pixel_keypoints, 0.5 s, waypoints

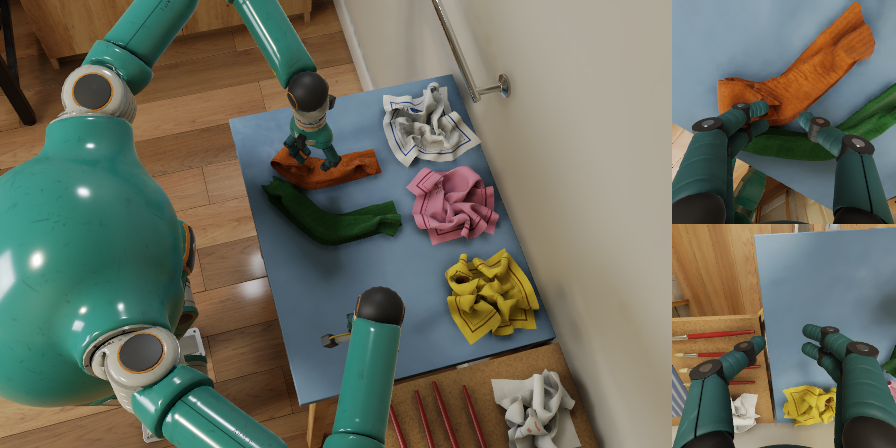R 52 223 1328, -6 41 91, -27 -89 38, 40, tips 0 -29 145, 12 28 147, -12 28 147. L -45 -131 1546, 2 44 90, 85 47 -25, 32, tips 0 25 145, 12 -25 146, -12 -25 146. Base. Camera 2180, 5 -41 -91

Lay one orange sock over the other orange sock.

R535659500533713499523661501t500499500i500501500m500500500 L445330512462390510439371512t500502500i500499501m500499501
